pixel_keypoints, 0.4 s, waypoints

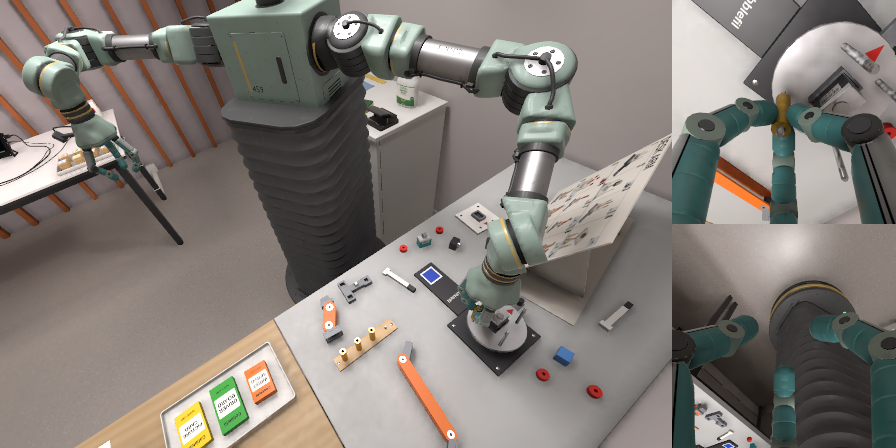R -578 -149 824, 14 68 72, 45 -69 56, 44, tips 0 -30 146, 26 15 146, -26 15 146. L 302 181 640, 11 65 75, 96 -25 8, 8, tips 0 11 146, 12 -7 146, -10 -6 146. Base. Camera 725, -14 -68 -72

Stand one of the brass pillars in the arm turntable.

R257358500277429497299406503t500499500i500500500m500500500 L655588519644628516636633517t501492496i486507492m512505493 B500500500
